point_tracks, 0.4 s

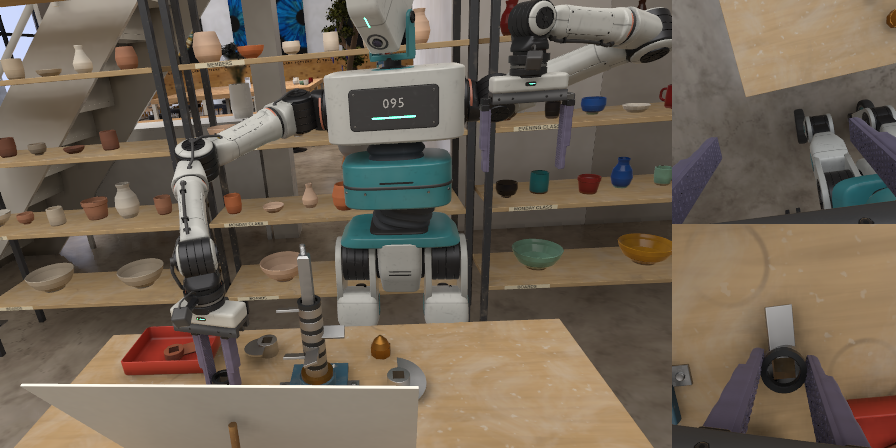R -213 297 849, 8 93 35, -95 -3 31, 41. L 365 -119 879, 8 93 35, -99 3 16, 128. Base. Camera 587, -8 -93 -35
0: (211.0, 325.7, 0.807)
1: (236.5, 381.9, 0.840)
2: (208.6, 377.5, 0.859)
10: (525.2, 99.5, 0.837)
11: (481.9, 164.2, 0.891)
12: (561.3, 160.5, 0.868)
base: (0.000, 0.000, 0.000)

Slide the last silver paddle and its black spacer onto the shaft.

0: (215.3, 287.2, 0.776)
1: (238.9, 346.8, 0.811)
2: (215.2, 343.7, 0.826)
10: (525.3, 99.4, 0.838)
11: (482.0, 164.1, 0.891)
12: (561.3, 160.4, 0.868)
